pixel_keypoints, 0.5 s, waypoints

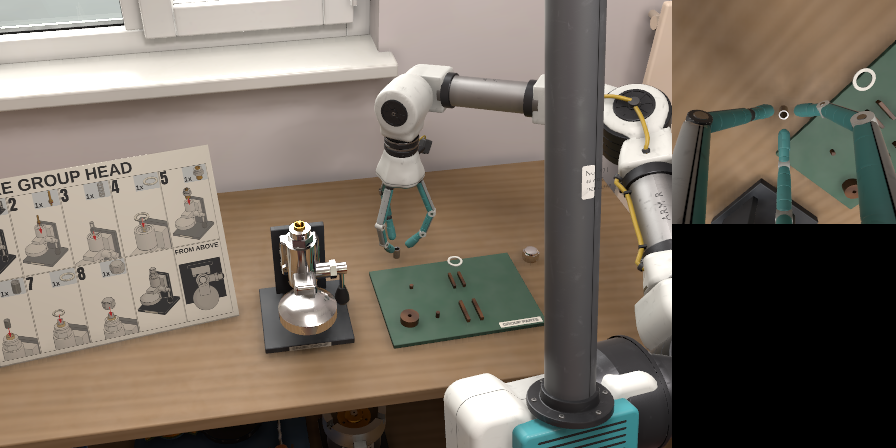R 116 32 1409, 2 79 61, 39 55 -74, 28, tips 0 -21 199, 18 10 199, -18 10 200. Base. Camera 928, -2 -79 -61

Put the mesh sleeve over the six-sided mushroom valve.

R561457508553521509566546506t500500500i500500501m500499500 B500500500
